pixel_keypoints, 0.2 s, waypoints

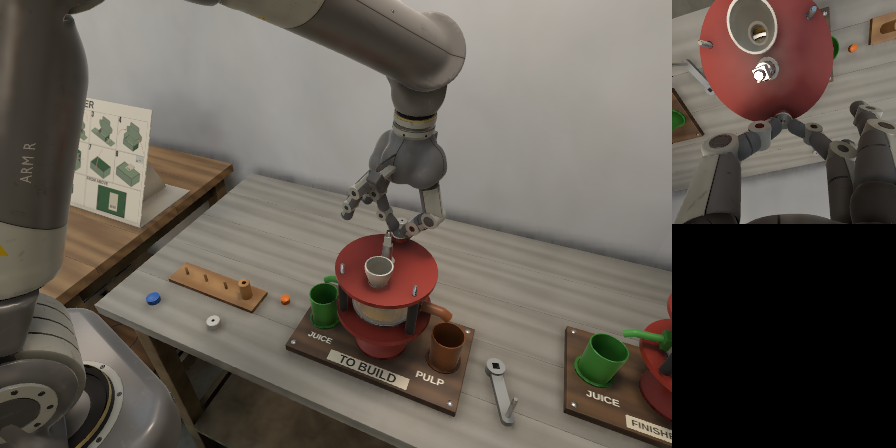R 111 1 683, 1 77 64, -75 -42 51, 7, tips 0 -15 172, 30 95 177, 0 15 176, -30 96 176. Base. Camera 658, -3 -79 -61

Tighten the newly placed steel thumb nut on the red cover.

R571414503568507505558501500t500510496i500503498m500478490r500502499 B500500500
